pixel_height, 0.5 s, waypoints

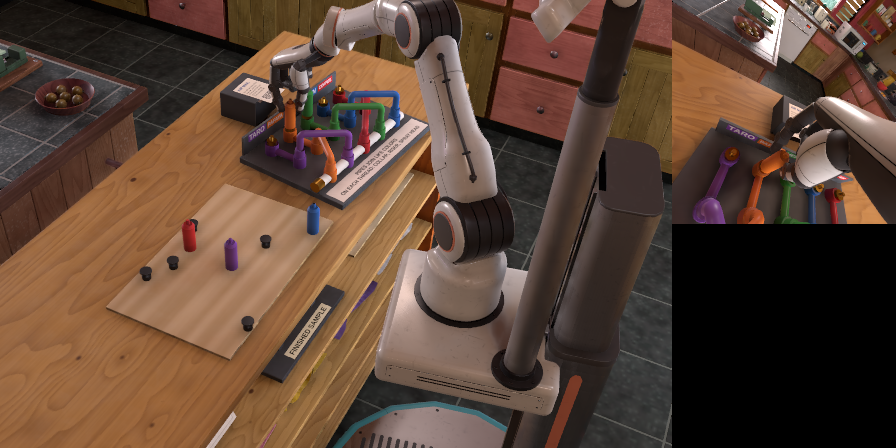R -62 1115 1731, -1 100 1, -73 -1 69, 0, tips 5 52 176, 38 82 178, 9 63 99, -14 58 88, -31 58 79. Base. Camera 1234, 3 65 76, 100 -5 0

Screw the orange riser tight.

R290104120499500499500t516502498i489497497m500500498r500500499l501500499 B500500500
